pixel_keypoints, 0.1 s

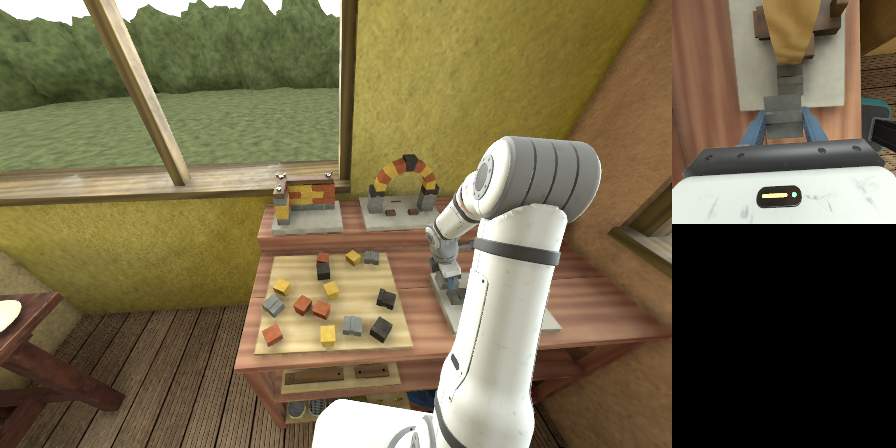R 364 182 777, 34 71 61, 5 64 -77, 48. Base. Head 8 39. Camera 753, 0 -77 -63

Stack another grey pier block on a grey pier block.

R620554498617577493624599502 B500500500
